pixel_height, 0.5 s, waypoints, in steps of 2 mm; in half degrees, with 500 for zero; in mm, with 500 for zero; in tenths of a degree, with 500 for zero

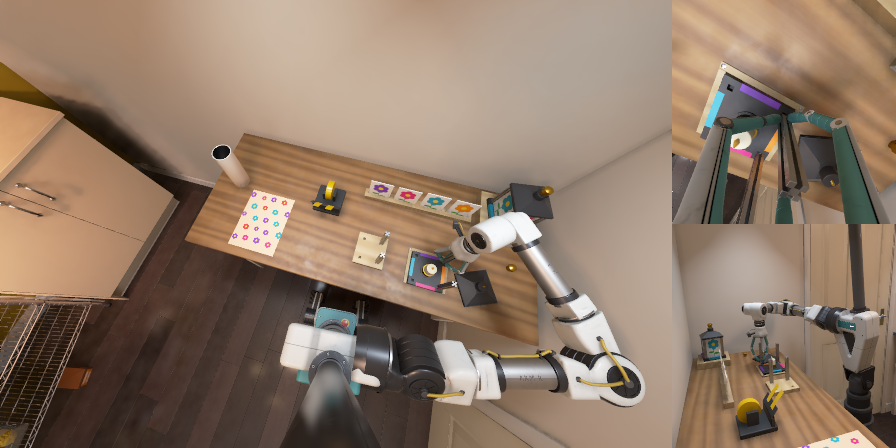R 410 844 178, 5 100 -2, 96 -5 -28, 13, tips 0 -11 198, 11 6 199, -12 7 199. Base. Camera 1746, -1 93 36, 100 1 0

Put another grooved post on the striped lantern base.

R444260448500501500487t500504499i486496494m514496495 B500500500
